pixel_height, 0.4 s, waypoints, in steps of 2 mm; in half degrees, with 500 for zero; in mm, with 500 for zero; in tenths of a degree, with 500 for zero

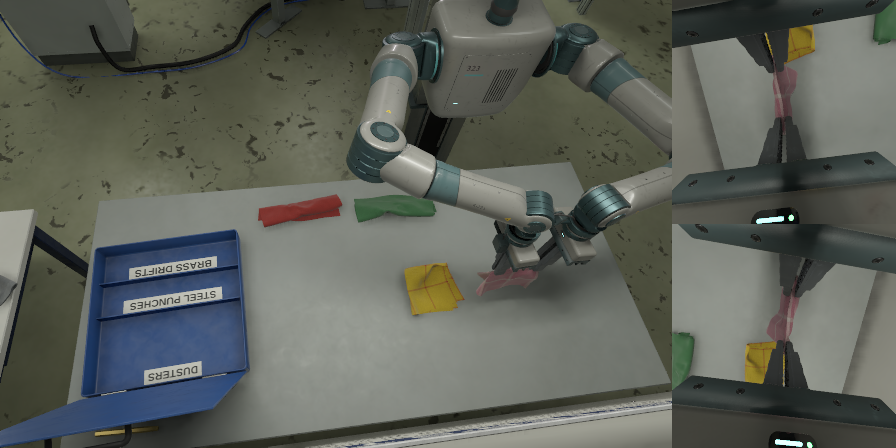R 448 966 372, 10 99 -9, 13 -10 -99, 4. L 551 966 385, -7 99 -10, -13 9 99, 7. Base. Camera 2045, 3 89 45, 100 -4 0

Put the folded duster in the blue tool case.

R447298554480496497502 L488291554479496497497 B500500500
